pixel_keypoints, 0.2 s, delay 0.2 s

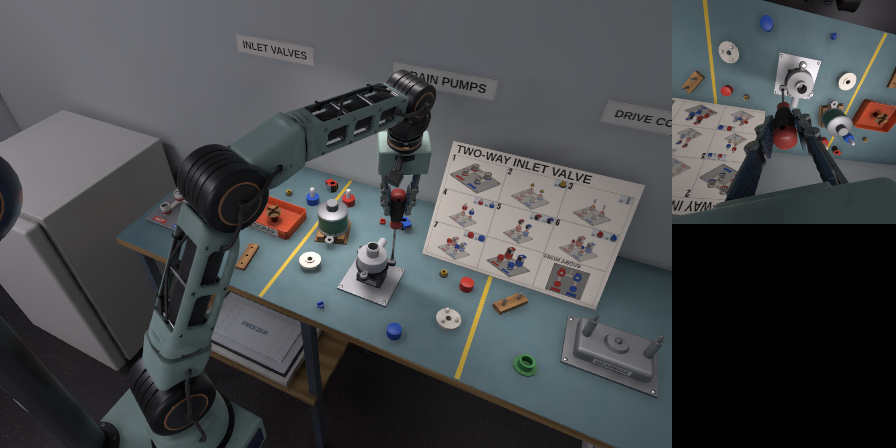R 132 -40 961, 4 61 79, -100 1 4, 32. Base. Camera 868, -2 -74 -68

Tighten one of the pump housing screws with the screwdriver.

R563401520564471503555472501 B500500500
